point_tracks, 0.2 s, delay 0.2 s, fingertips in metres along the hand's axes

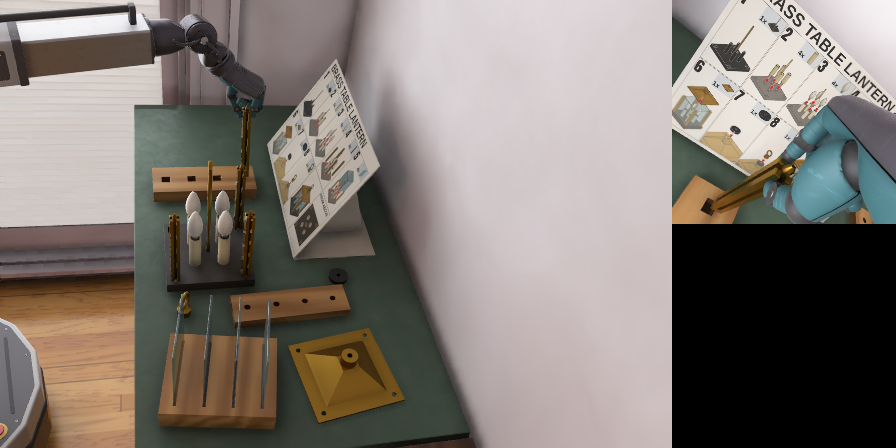R -208 -258 1569, -14 73 67, 98 -1 21, 0, tips 15 35 122, 16 63 122, 6 33 79, -8 29 72, -17 30 63. Base. Camera 1906, 15 -73 -67
0: (248.1, 65.7, 1.488)
1: (240.9, 111.4, 1.567)
2: (249.6, 111.6, 1.571)
3 thumb: (0.015, 0.035, 0.122)
4 index: (0.016, 0.063, 0.122)
5 middle: (0.006, 0.033, 0.079)
6 ring: (-0.008, 0.029, 0.072)
7 little: (-0.017, 0.030, 0.063)
base: (0.000, 0.000, 0.000)

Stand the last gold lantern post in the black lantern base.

0: (229.3, 62.9, 1.425)
1: (222.8, 110.7, 1.503)
2: (232.0, 110.9, 1.508)
3 thumb: (0.016, 0.048, 0.118)
4 index: (0.017, 0.053, 0.121)
5 middle: (0.007, 0.031, 0.072)
6 ring: (-0.008, 0.028, 0.065)
7 little: (-0.016, 0.031, 0.058)
